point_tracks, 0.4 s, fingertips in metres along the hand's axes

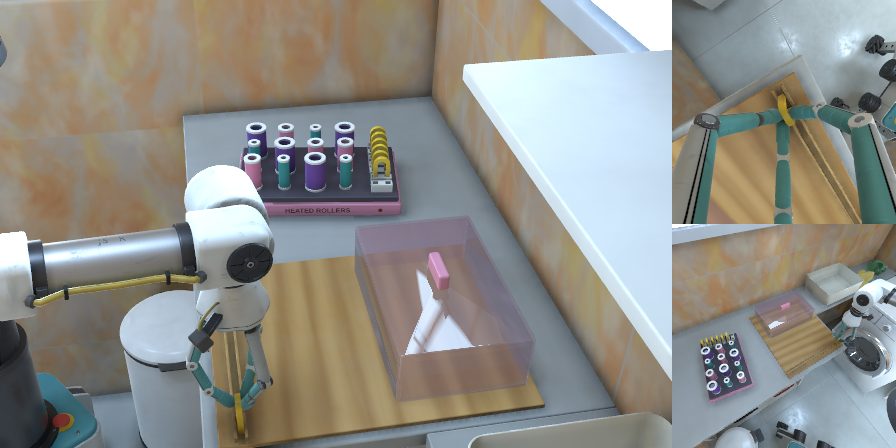R -121 221 1067, 0 82 58, -65 -44 62, 6, tips 0 -8 199, 12 6 199, -6 2 199. Base. Camera 1678, 0 -82 -58
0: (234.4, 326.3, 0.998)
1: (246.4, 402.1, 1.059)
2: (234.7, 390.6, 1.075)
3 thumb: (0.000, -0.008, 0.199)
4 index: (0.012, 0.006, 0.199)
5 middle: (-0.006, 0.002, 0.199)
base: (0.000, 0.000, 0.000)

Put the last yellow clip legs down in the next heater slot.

0: (250.0, 276.2, 1.009)
1: (260.4, 351.8, 1.074)
2: (249.9, 344.3, 1.085)
3 thumb: (0.000, -0.006, 0.198)
4 index: (0.007, 0.003, 0.197)
5 middle: (-0.003, 0.003, 0.198)
